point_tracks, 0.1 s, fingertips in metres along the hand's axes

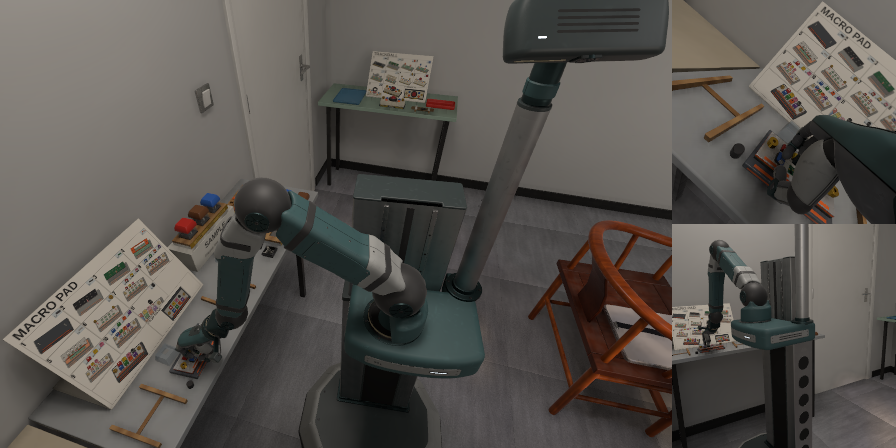R -384 372 958, -9 81 58, -98 -18 10, 5, tips 18 32 106, 18 61 107, 7 44 74. Base. Camera 1691, 1 -76 -65
0: (189.3, 330.1, 0.888)
1: (200.4, 358.5, 0.957)
2: (191.9, 356.5, 0.959)
3 thumb: (0.018, 0.032, 0.106)
4 index: (0.018, 0.061, 0.107)
5 middle: (0.007, 0.044, 0.074)
base: (0.000, 0.000, 0.000)

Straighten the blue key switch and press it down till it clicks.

0: (188.5, 328.7, 0.885)
1: (200.2, 357.2, 0.953)
2: (191.4, 355.3, 0.956)
4 index: (0.017, 0.062, 0.109)
